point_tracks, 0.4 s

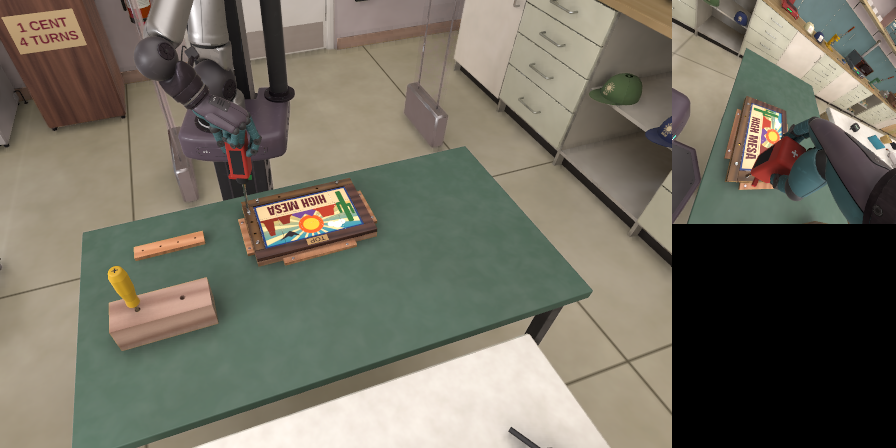R -212 -164 991, 0 69 72, 100 5 -5, 35, tips 14 21 124, 23 71 125, 6 72 126, -10 43 56, -22 42 51. Base. Camera 1675, 0 -69 -73
0: (227.0, 97.9, 0.904)
1: (224.1, 146.8, 0.992)
2: (249.4, 147.8, 0.989)
3: (0.014, 0.021, 0.124)
4: (0.023, 0.071, 0.125)
5: (0.006, 0.072, 0.126)
6: (-0.010, 0.043, 0.056)
7: (-0.022, 0.042, 0.051)
base: (0.000, 0.000, 0.000)

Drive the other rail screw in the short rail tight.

0: (227.4, 100.2, 0.908)
1: (227.7, 148.8, 0.996)
2: (246.1, 149.5, 0.994)
3: (0.022, 0.064, 0.106)
4: (0.022, 0.049, 0.119)
5: (0.005, 0.052, 0.118)
6: (-0.011, 0.043, 0.056)
